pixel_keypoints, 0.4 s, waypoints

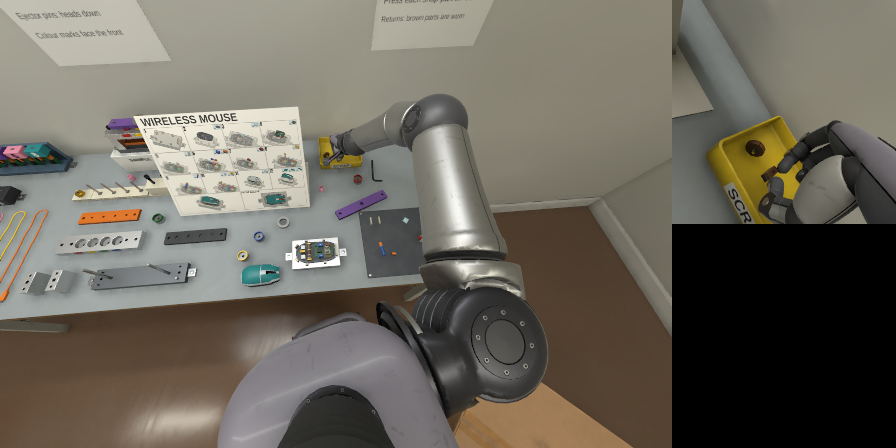R 0 -237 822, -4 34 94, -35 -88 30, 2, tips 15 28 90, 16 48 92, 5 37 56, -8 35 50. Base. Head -20 64. Camera 685, 0 -44 -90

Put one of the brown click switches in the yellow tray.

R500358569499394563499390559t500503498i501497498m500501499r500500499 B500500500
